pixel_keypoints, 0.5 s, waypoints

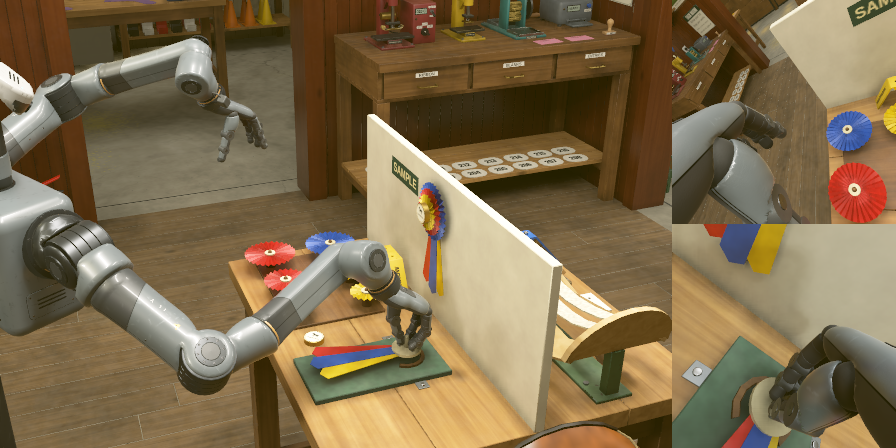R 139 229 1695, -5 91 40, 96 -7 28, 0, tips 17 39 124, 24 54 124, 6 57 125, -13 51 121. L -215 -170 1924, 2 90 43, -67 33 -67, 96, tips 17 13 122, 29 -106 123, 6 -107 125, -18 -107 121. Base. Camera 990, -2 -90 -43

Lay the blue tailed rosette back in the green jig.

R580591510564671503570671503t500506498i500499500m500496498r500500500 L402312500 B500500500
